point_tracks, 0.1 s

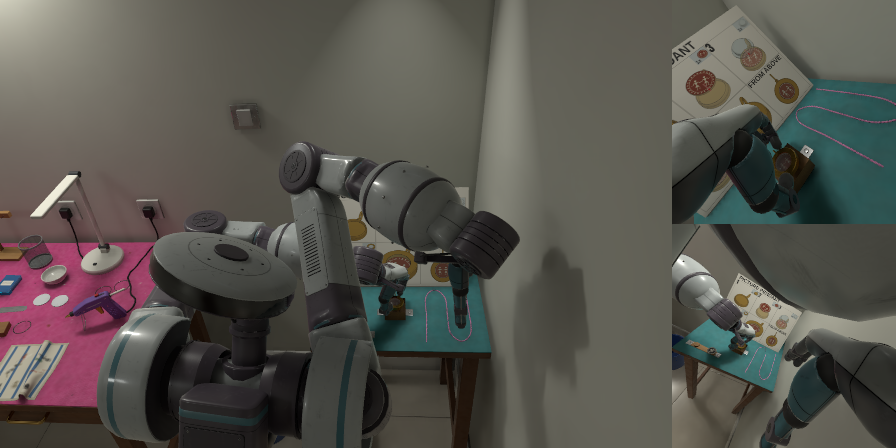R 251 138 1049, 8 79 60, 19 -60 77, 119, tips 21 -14 152, 30 130 154, 6 130 155. L 167 225 1506, 8 80 59, -52 54 -66, 28, tips 24 -24 134, 25 -91 135, 8 -55 93. Base. Camera 1145, -8 -79 -60
0: (464.7, 245.7, 0.977)
1: (459.9, 317.4, 0.996)
2: (460.5, 268.4, 1.103)
3: (0.021, -0.014, 0.152)
4: (0.030, 0.130, 0.154)
5: (0.006, 0.130, 0.155)
10: (392.4, 269.9, 1.435)
11: (389.1, 306.5, 1.490)
12: (396.6, 295.8, 1.522)
13: (0.024, -0.024, 0.134)
14: (0.025, -0.091, 0.135)
15: (0.008, -0.055, 0.093)
base: (0.000, 0.000, 0.000)

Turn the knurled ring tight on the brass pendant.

0: (465.1, 245.9, 0.977)
1: (460.2, 317.5, 0.996)
2: (460.9, 268.5, 1.103)
10: (393.0, 270.6, 1.434)
11: (393.7, 307.5, 1.488)
12: (392.5, 295.6, 1.525)
